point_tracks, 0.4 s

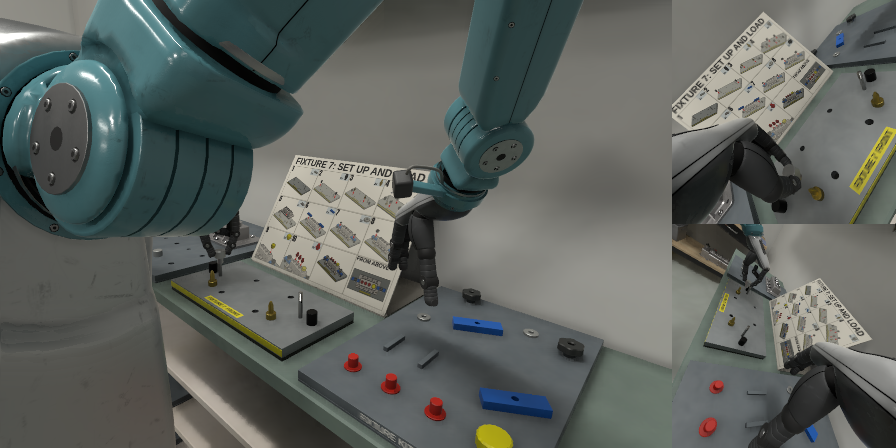R 103 73 524, -4 97 25, -21 -26 94, 96, tips 15 -12 123, 21 106 124, 4 106 125. L -234 51 784, -4 97 25, -84 11 -53, 8, tips 15 -30 124, 15 -61 126, 7 -44 63. Base. Camera 355, 4 -97 -25
0: (419.6, 189.0, 0.494)
1: (429.9, 295.1, 0.470)
2: (395.9, 261.5, 0.579)
3: (0.015, -0.012, 0.123)
4: (0.021, 0.106, 0.124)
5: (0.004, 0.106, 0.125)
10: (217.0, 189.7, 0.753)
11: (212.5, 249.3, 0.776)
12: (226.2, 247.3, 0.791)
13: (0.015, -0.030, 0.124)
14: (0.015, -0.061, 0.126)
15: (0.007, -0.044, 0.063)
base: (0.000, 0.000, 0.000)

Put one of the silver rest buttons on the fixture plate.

0: (419.8, 188.9, 0.494)
1: (430.0, 295.1, 0.470)
2: (395.9, 261.5, 0.579)
10: (258.5, 201.5, 0.710)
11: (254.5, 263.9, 0.735)
12: (264.4, 262.2, 0.745)
13: (0.016, -0.044, 0.121)
14: (0.017, -0.049, 0.122)
15: (0.007, -0.045, 0.063)
